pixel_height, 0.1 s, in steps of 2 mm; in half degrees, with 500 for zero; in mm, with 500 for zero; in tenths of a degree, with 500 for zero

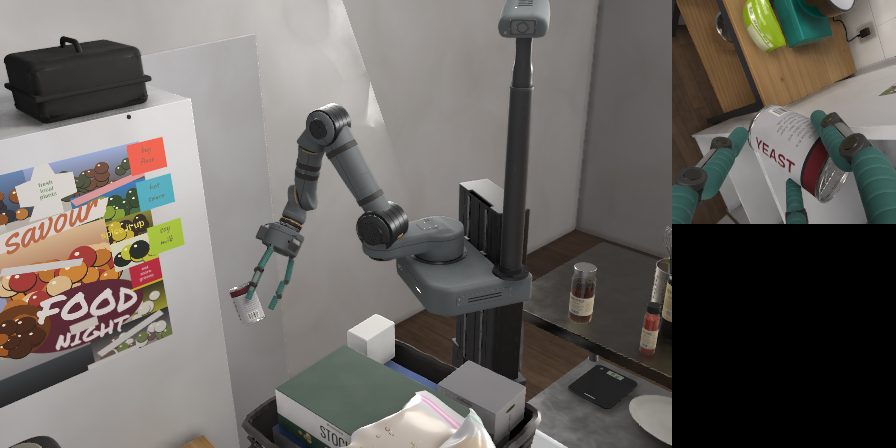R -254 906 1555, -44 73 -52, -27 -66 -70, 73. Base. Camera 2078, -2 41 91, 100 5 0

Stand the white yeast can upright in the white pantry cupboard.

R248304568511496510491
